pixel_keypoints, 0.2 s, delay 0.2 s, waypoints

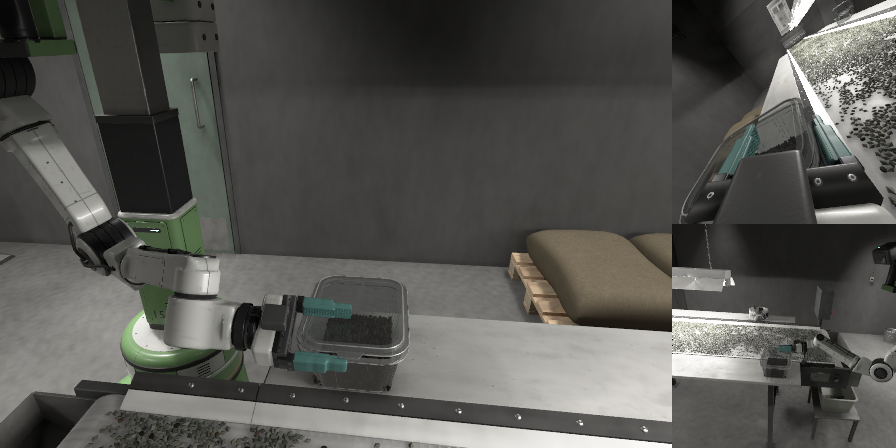R 8 166 600, 100 9 -3, -9 72 -69, 75. Camera 1406, -2 -91 -42

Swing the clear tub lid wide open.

R423651504507627498499708502
